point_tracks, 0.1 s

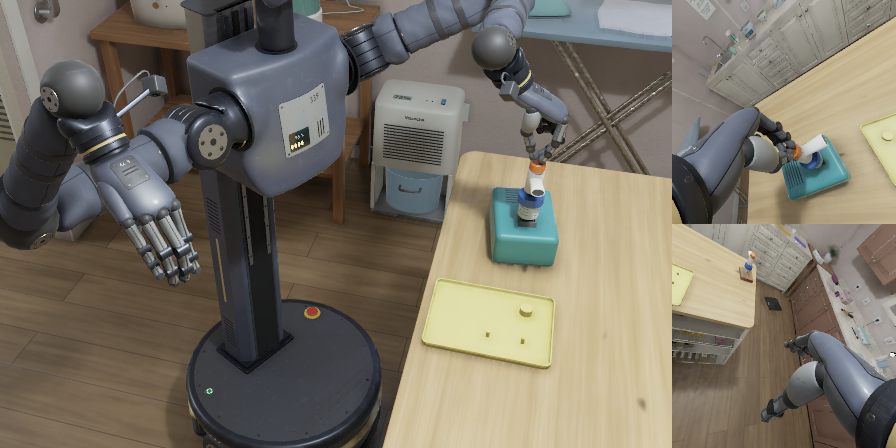R -225 30 953, 1 78 62, 73 42 -53, 96, tips 15 -12 123, 21 106 124, 4 106 125, -13 107 122, -28 104 102. L 367 -127 1329, 1 78 62, -100 -4 6, 0, tips 15 -39 124, 24 -52 125, 6 -51 125, -10 -40 66, -21 -39 60. Base. Camera 966, -1 -78 -62
0: (145.2, 169.8, 0.878)
1: (134.4, 227.5, 0.983)
2: (189.0, 266.7, 0.922)
3: (0.015, -0.012, 0.123)
4: (0.021, 0.106, 0.124)
5: (0.004, 0.106, 0.125)
6: (-0.013, 0.107, 0.122)
7: (-0.028, 0.104, 0.102)
10: (549.8, 93.2, 1.254)
11: (532.6, 152.3, 1.330)
12: (543.9, 152.7, 1.329)
13: (0.015, -0.039, 0.124)
14: (0.024, -0.052, 0.125)
15: (0.006, -0.051, 0.125)
16: (-0.010, -0.040, 0.066)
17: (-0.021, -0.039, 0.060)
base: (0.000, 0.000, 0.000)

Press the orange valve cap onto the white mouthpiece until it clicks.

0: (145.2, 169.7, 0.878)
1: (134.4, 227.5, 0.983)
2: (189.0, 266.7, 0.922)
10: (550.2, 95.3, 1.257)
11: (533.0, 154.2, 1.333)
12: (544.2, 154.6, 1.331)
13: (0.015, -0.042, 0.124)
14: (0.024, -0.051, 0.125)
15: (0.006, -0.050, 0.125)
16: (-0.010, -0.041, 0.067)
